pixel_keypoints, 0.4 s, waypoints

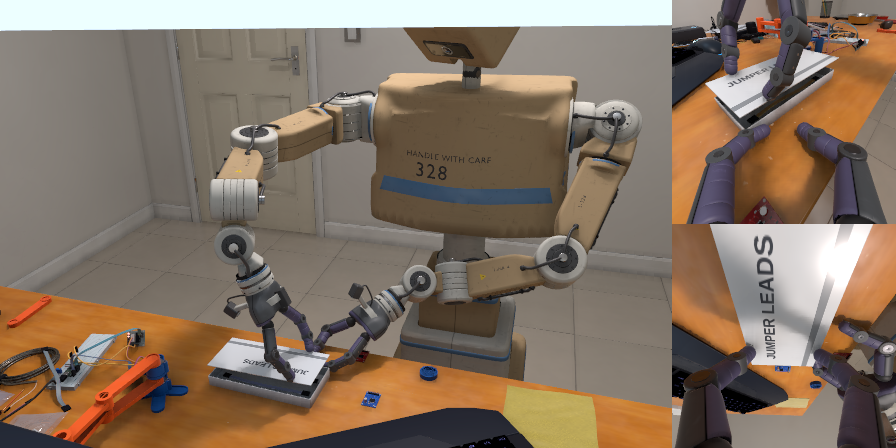R -66 236 1010, 43 87 22, 34 -38 86, 68, tips 0 -41 146, 0 43 147. L -30 251 1084, -80 57 -18, -43 -34 84, 31, tips 0 23 146, 0 -24 147. Camera 672, -4 -92 -40

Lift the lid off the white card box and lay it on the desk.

R431612500455717507470680495t500530493i500457488 L534641500479688498488708502t500500500i500501500
